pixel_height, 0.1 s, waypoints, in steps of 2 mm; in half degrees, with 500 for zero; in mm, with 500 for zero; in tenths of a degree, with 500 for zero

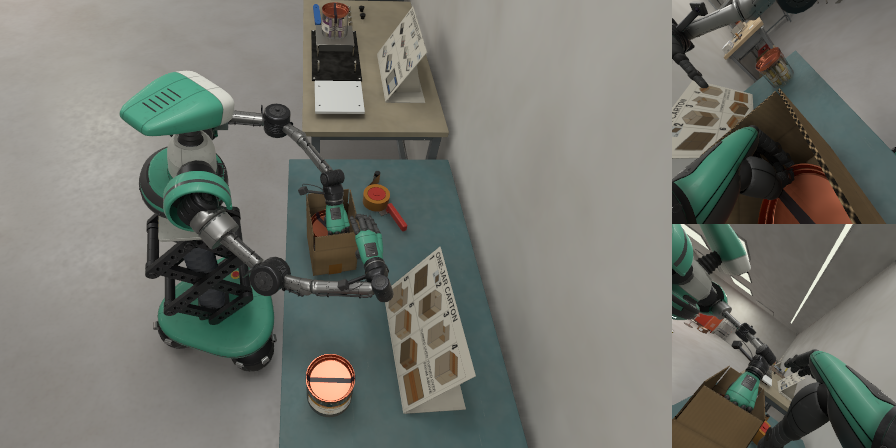R 105 1127 887, -16 65 75, -14 -76 63, 96, tips 15 -12 123, 21 106 124, 4 107 125, -13 107 122, -28 105 102. L 34 1305 1020, 0 100 4, -18 -4 98, 0, tips 16 -41 124, 23 -54 126, 4 -57 124, -12 -52 122, -28 -52 109. Base. Camera 2209, 3 77 64, 100 -4 0

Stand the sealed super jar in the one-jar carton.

R355237541500500500499t500501500i500499501m500500500l500500500 L330238450500499501500t500501500i499500500m500499500r500499500l500500500 B500500501
